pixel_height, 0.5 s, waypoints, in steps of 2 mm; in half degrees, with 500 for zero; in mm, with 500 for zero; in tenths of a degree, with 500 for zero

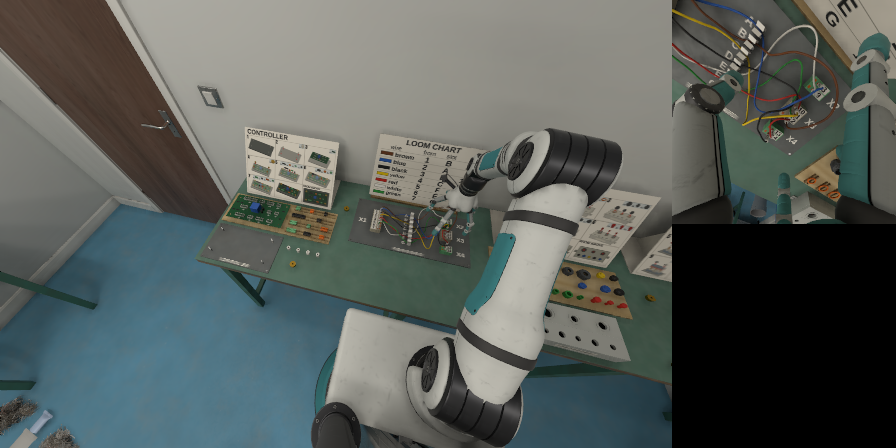R 438 766 540, 0 100 -1, 89 0 -46, 146, tips 0 -81 147, 109 -35 133, 48 66 147, -48 66 147, -113 -37 129. Base. Camera 1760, 0 83 55, 100 0 0

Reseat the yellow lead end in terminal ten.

R446216496500462500511t500491500i504499496m505507500r494507500l500500500 B500500500
